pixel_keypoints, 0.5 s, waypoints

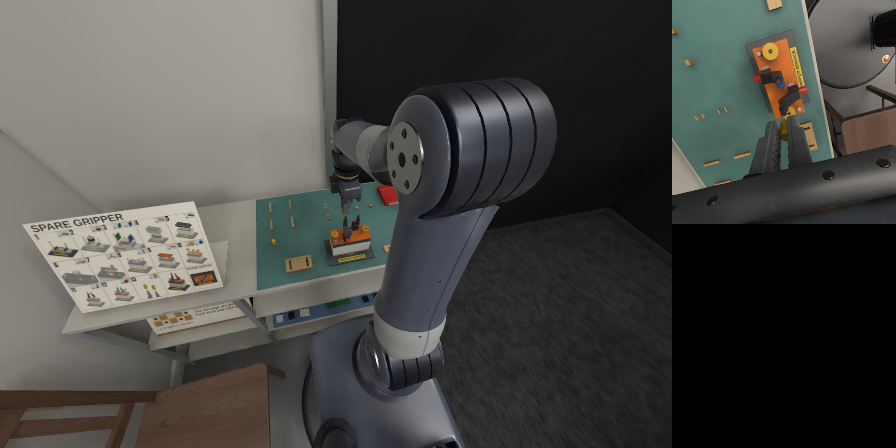R 28 -48 660, 0 64 77, 24 74 -62, 10. Base. Head -13 52. Camera 732, 1 -62 -79

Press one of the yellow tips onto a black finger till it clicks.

R512428511509472505511480514 B500500500
